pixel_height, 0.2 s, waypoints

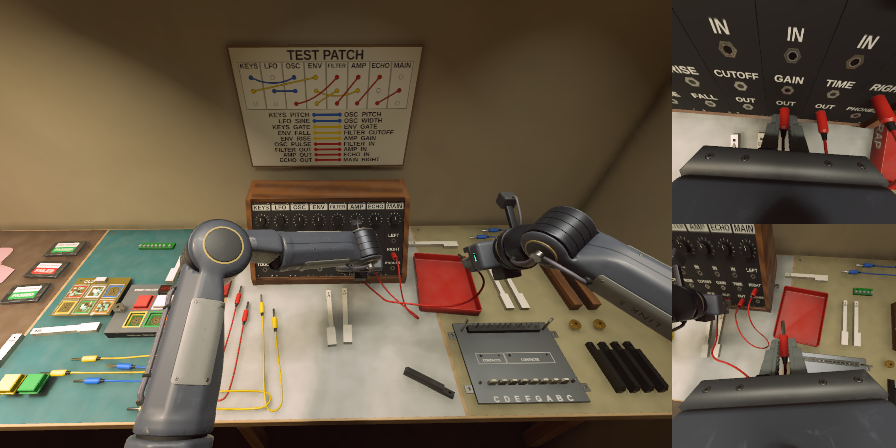R 288 486 420, -10 84 53, 98 0 19, 12. L 60 683 556, -1 90 43, 100 0 2, 12. Base. Head 0 42. Camera 747, 0 67 74, 100 0 0

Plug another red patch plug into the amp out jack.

R471261261500500501488 L355269060501500500488 B500500500 E499500
